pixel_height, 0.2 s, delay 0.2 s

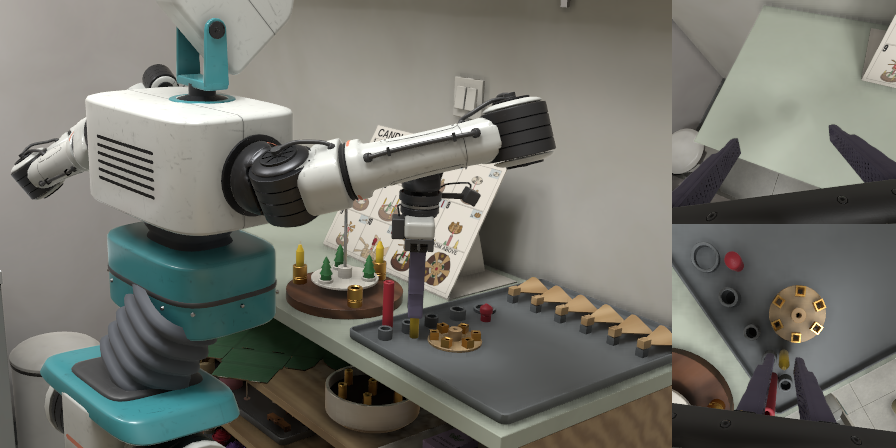R 145 557 1430, 0 100 0, -7 0 -100, 29. L -286 459 1931, 24 87 44, 88 0 -48, 128. Base. Camera 618, 1 28 96, 100 -2 0

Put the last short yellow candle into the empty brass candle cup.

R414314046500500500500 L201178159 B500500500
